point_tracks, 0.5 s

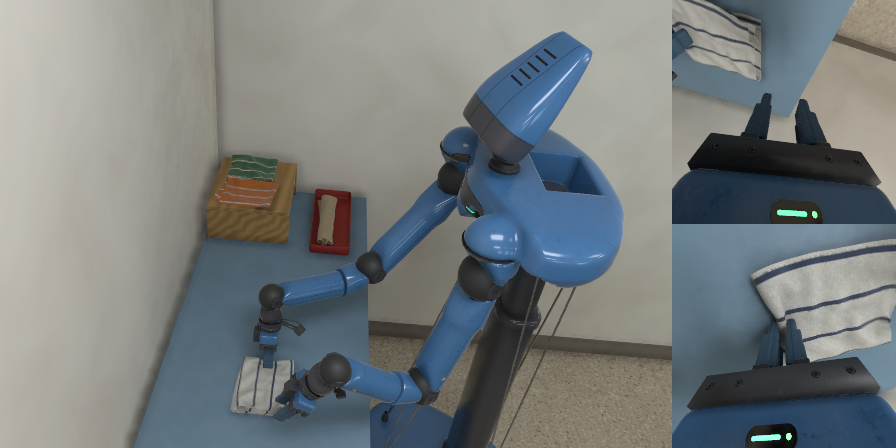R -199 407 1776, -9 91 41, 0 41 -91, 11. L -136 457 1496, -60 56 57, -4 69 -72, 35. Base. Camera 2245, 9 -80 -59
0: (269.3, 326.8, 1.727)
1: (268.0, 357.7, 1.791)
2: (266.9, 364.2, 1.762)
10: (307.9, 387.5, 1.428)
11: (279.0, 417.3, 1.476)
12: (281.4, 397.0, 1.516)
base: (0.000, 0.000, 0.000)

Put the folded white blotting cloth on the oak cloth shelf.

0: (269.3, 327.7, 1.727)
1: (267.8, 359.5, 1.786)
2: (266.8, 365.1, 1.761)
10: (307.8, 387.6, 1.428)
11: (278.9, 417.4, 1.476)
12: (281.2, 397.1, 1.516)
